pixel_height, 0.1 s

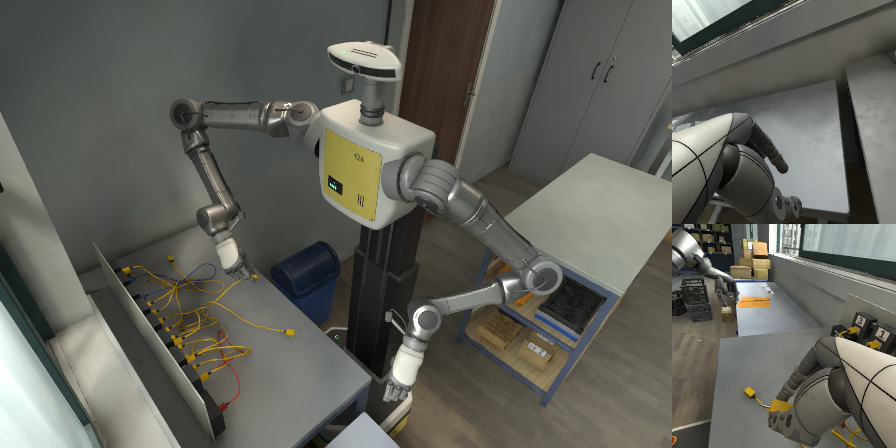R -230 966 969, 49 87 7, 15 0 -99, 4, tips 16 36 134, 17 63 135, 7 48 68, -11 47 60. L 188 1028 618, -16 99 6, 29 -1 96, 18, tips 15 -27 135, 16 -75 135, 7 -47 80, -11 -43 71. Base. Camera 1146, 3 61 79, 100 -4 0

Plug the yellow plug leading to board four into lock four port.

R246274185500519500496t504532486i507469484m500499500r500499500 L387388117500500500499t500500500i500501500m500500500r500500500 B500500500
